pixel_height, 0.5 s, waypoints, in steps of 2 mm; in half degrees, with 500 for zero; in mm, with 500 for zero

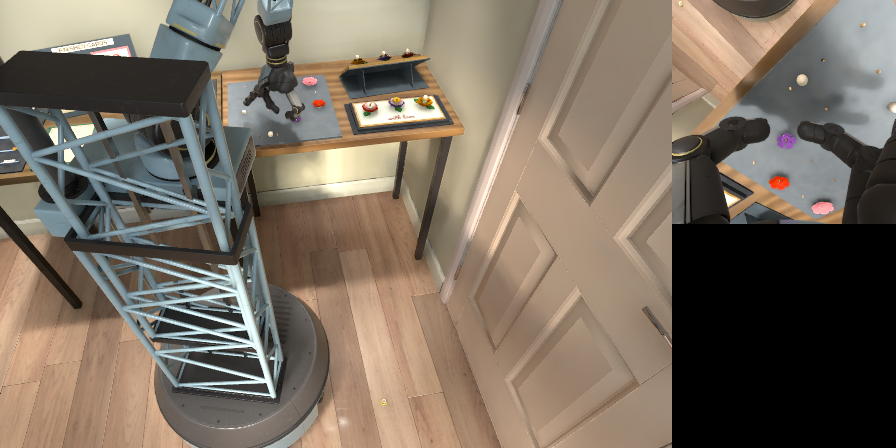R -169 812 1170, 0 100 1, -81 -1 58, 29, tips 0 -27 158, 30 124 157, 0 25 160, -30 124 157. Camera 1691, 0 75 66, 100 0 0

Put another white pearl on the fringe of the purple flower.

R269126421499501500501t500500500i500500501m500500500r500500501
